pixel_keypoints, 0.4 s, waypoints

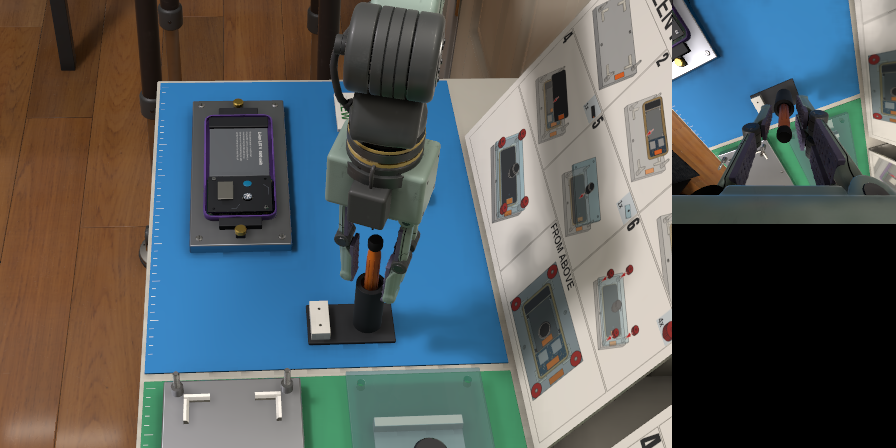R 34 39 1023, -4 69 73, 95 26 -19, 30. Camera 851, 5 -69 -72

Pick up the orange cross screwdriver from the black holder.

R546421500525557497547566503
